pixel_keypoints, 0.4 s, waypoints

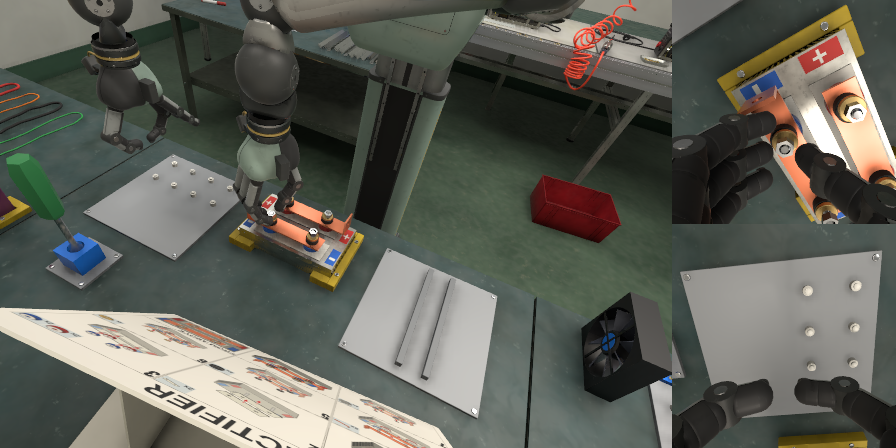R -344 -144 624, -13 69 71, 45 -60 66, 13, tips 0 -16 129, 23 102 129, 0 14 130, -23 101 130. L -113 -30 594, -12 68 73, 85 -31 43, 15, tips 0 17 145, 23 -15 147, 0 -15 147, -23 -14 146. Base. Camera 517, 12 -69 -72

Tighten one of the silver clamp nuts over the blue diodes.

R290283500304386503317376497t500501499i500500500m500500500r500501499 L434396516439473516431487512t500494500i500506500m500501500r500504500 B500500500
